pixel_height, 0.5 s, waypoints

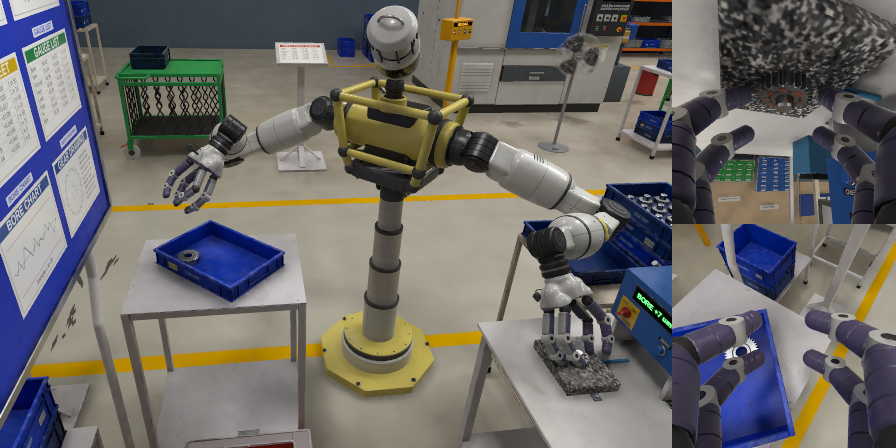R -556 860 1661, -55 67 -51, -68 0 74, 53, tips 29 -40 235, 29 39 234, -29 39 234, -29 -40 235. L 761 1016 1077, 31 76 -57, 88 0 48, 84, tips 29 55 234, 29 -54 234, -29 -54 234, -29 54 234. Camera 1063, 2 49 87, 100 -4 0

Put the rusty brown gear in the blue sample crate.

R178199203500500500501t500500500i500500500m500500500r500499500 L583353047500500500467t500482500i500516500m500517500r500483500
